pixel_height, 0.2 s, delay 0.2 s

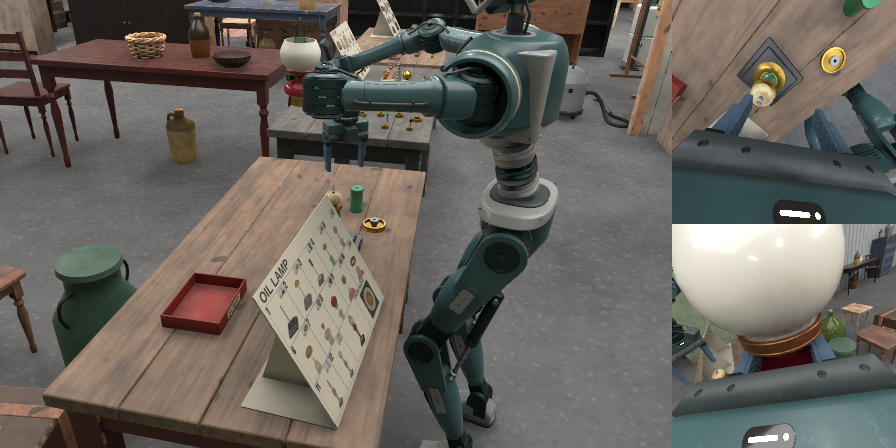R -107 404 1674, -68 1 -73, -73 -1 68, 53. L 31 552 1357, -1 100 1, 93 0 38, 83. Base. Camera 805, 1 48 88, 100 -1 0

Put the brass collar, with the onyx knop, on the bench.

R298077403500500500497 L333175231499500500500 B500500500
